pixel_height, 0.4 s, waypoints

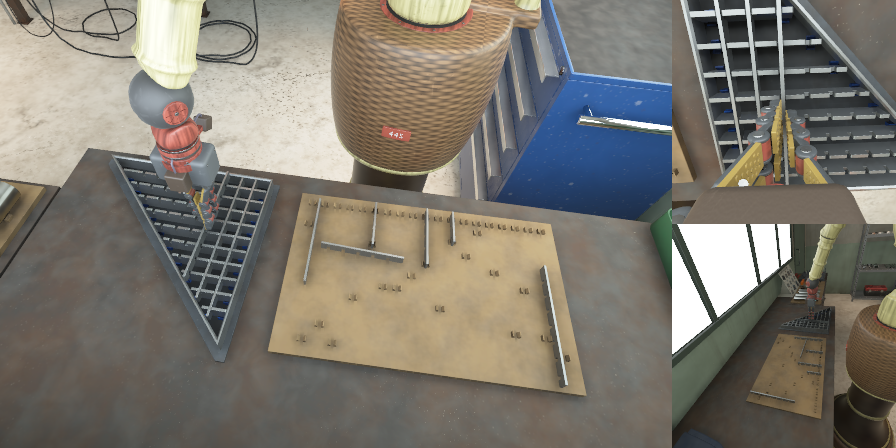R -224 650 455, -1 100 0, -99 -1 16, 3. Camera 714, 3 83 56, 100 -4 0

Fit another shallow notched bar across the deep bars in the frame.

R206215059500500500497
